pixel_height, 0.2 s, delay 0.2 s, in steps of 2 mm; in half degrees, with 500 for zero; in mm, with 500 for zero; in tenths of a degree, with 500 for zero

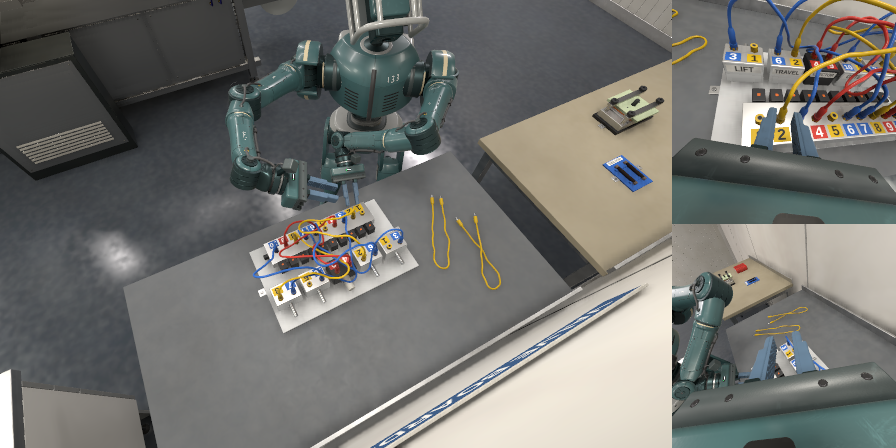R 0 690 482, 91 40 4, 4 -1 -100, 23. L 69 980 648, 17 53 -83, -98 -1 -21, 21. Base. Camera 1955, 1 87 50, 100 -1 0

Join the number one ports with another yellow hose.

R331192632 L352182536521501504500 B500500500
